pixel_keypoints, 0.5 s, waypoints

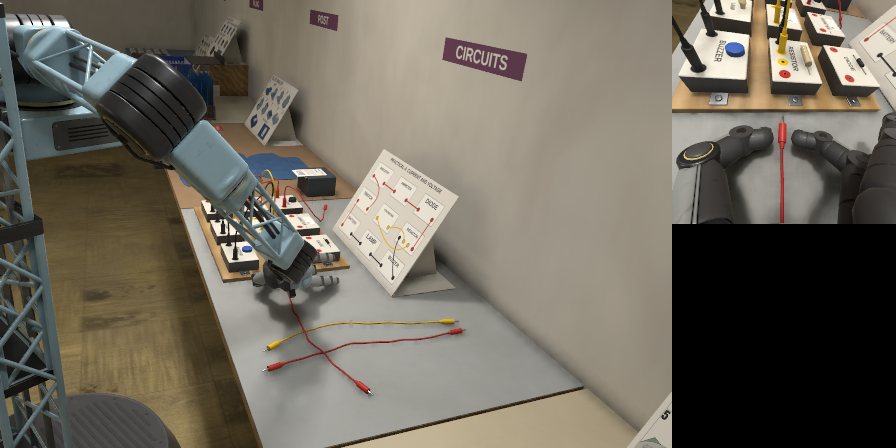R -131 137 1415, -15 23 96, 97 -15 18, 21, tips 0 -25 158, 30 124 158, 0 19 160, -30 124 158. Base. Camera 712, 8 -92 -39

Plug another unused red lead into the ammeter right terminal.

R450574507440587506453583505t500503500i500499501m500502500r500501498 B500500500
